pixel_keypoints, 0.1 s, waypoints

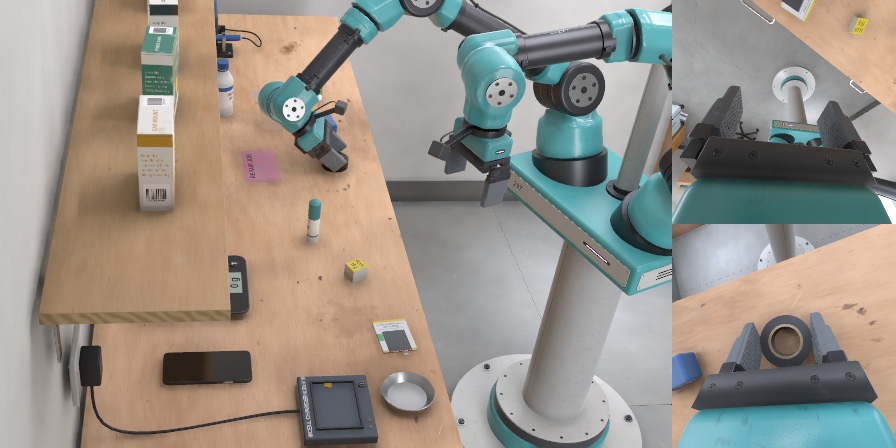R 3 -157 2205, 68 60 42, -2 59 -80, 60. L 228 -70 1598, -8 80 59, -48 -55 68, 94. Camera 1200, 8 -80 -59

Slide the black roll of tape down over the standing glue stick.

R464346500501385498500408503
